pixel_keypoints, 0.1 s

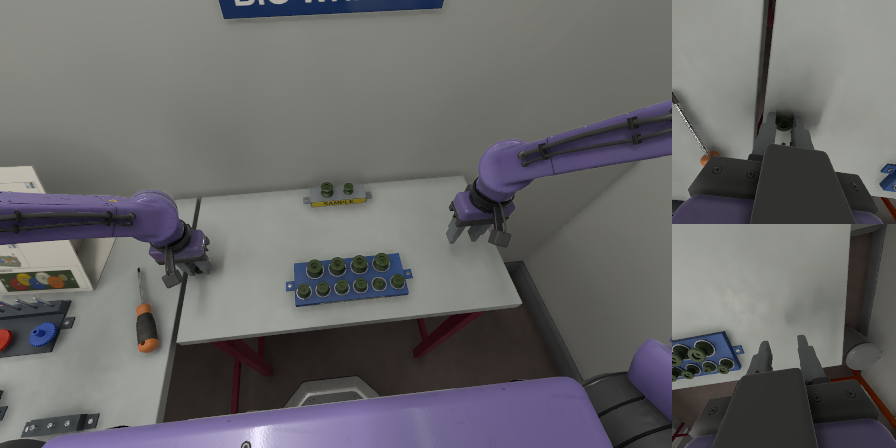R 272 23 638, 0 55 84, 99 -9 6, 38. L -314 100 680, 0 55 83, 99 -9 6, 24. Base. Head -6 57. Camera 637, 0 -55 -84

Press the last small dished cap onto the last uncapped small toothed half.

R648463500 L339522490367561490358562492 B500500500 E500500
